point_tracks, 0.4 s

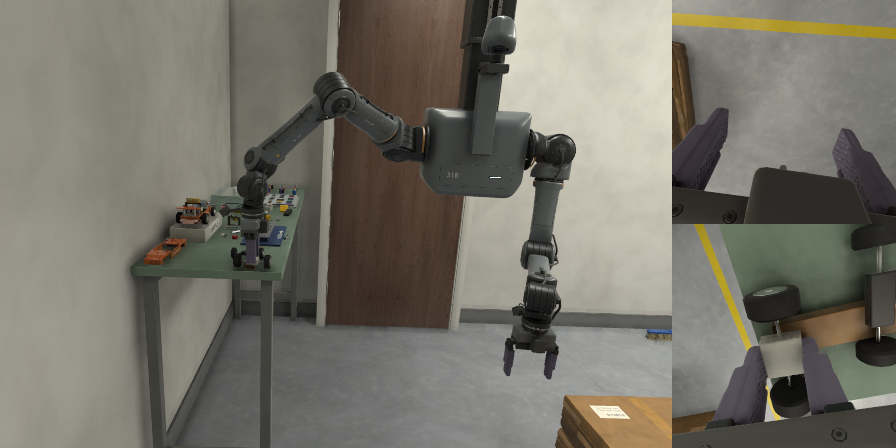R -249 98 1342, -4 97 24, 3 -24 97, 33. L 504 387 1180, -5 97 25, -100 -6 6, 94. Base. Camera 1325, 5 -97 -25
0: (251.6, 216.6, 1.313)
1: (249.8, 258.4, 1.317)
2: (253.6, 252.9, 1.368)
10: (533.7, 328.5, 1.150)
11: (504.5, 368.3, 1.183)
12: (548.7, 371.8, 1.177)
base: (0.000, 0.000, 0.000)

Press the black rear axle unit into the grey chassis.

0: (252.2, 198.1, 1.321)
1: (251.6, 238.1, 1.341)
2: (253.1, 236.3, 1.360)
10: (533.7, 328.5, 1.150)
11: (504.6, 368.3, 1.183)
12: (548.8, 371.8, 1.177)
base: (0.000, 0.000, 0.001)
